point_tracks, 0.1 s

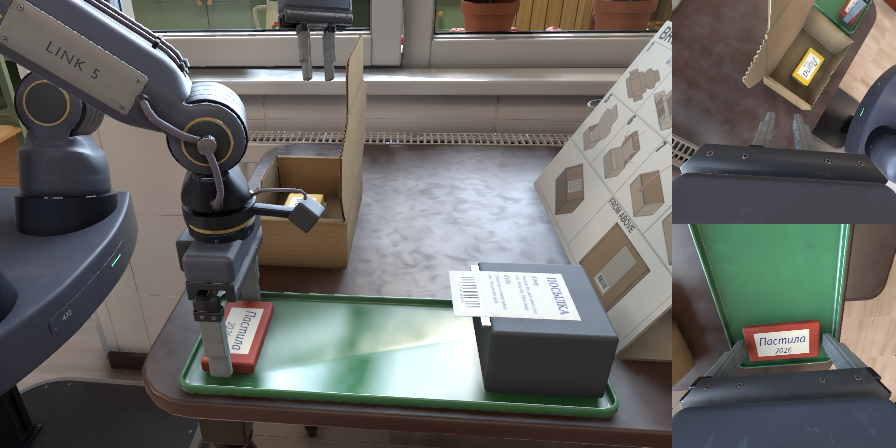R -107 110 603, 3 87 48, -11 48 -87, 110. L -28 -244 901, 6 100 6, -93 8 -36, 27. Base. Camera 410, -3 -88 -48
0: (222.1, 227.8, 0.545)
1: (250.6, 289.2, 0.660)
2: (218.2, 367.1, 0.547)
10: (313.1, -4.3, 0.894)
11: (303.7, 71.3, 0.893)
12: (330.9, 72.0, 0.910)
base: (0.000, 0.000, 0.000)

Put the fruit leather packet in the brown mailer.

0: (222.5, 231.3, 0.549)
1: (250.8, 291.8, 0.663)
2: (218.8, 369.7, 0.550)
10: (313.0, -4.3, 0.894)
11: (303.7, 71.4, 0.893)
12: (330.9, 72.0, 0.910)
